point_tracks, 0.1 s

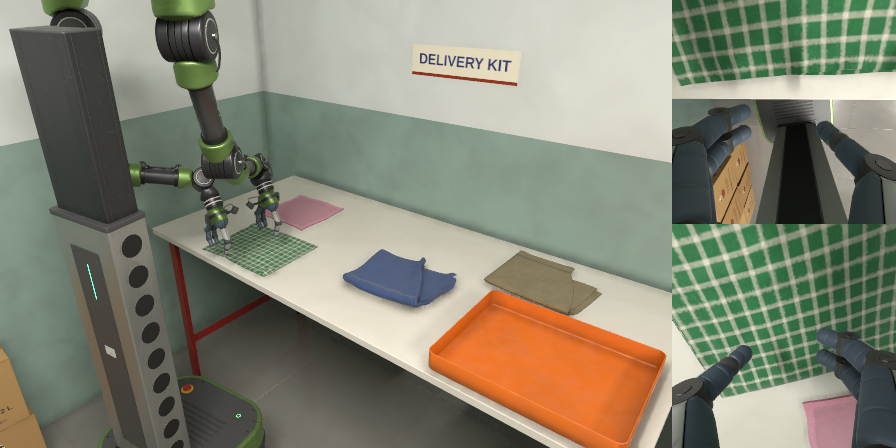R -245 15 1897, -2 88 48, -67 -37 65, 63, tips 0 -41 146, 12 40 147, -12 40 146. L -398 76 1774, -2 88 48, 67 37 -65, 64, tips 0 41 146, 12 -40 147, -12 -40 147. Base. Camera 1704, -2 -90 -43
0: (267.1, 197.7, 1.840)
1: (275.0, 231.5, 1.870)
2: (261.8, 223.0, 1.924)
3: (0.000, -0.041, 0.146)
4: (0.012, 0.040, 0.147)
5: (-0.012, 0.040, 0.146)
10: (216.0, 214.2, 1.717)
11: (225.5, 250.1, 1.747)
12: (212.8, 240.3, 1.801)
13: (0.000, 0.041, 0.146)
14: (0.012, -0.040, 0.147)
15: (-0.012, -0.040, 0.147)
base: (0.000, 0.000, 0.000)

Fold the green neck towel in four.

0: (267.9, 197.8, 1.842)
1: (275.7, 231.6, 1.872)
2: (262.5, 223.1, 1.926)
10: (216.9, 214.2, 1.719)
11: (226.3, 250.2, 1.749)
12: (213.4, 240.4, 1.804)
13: (0.000, 0.042, 0.146)
base: (0.037, -0.032, 0.088)
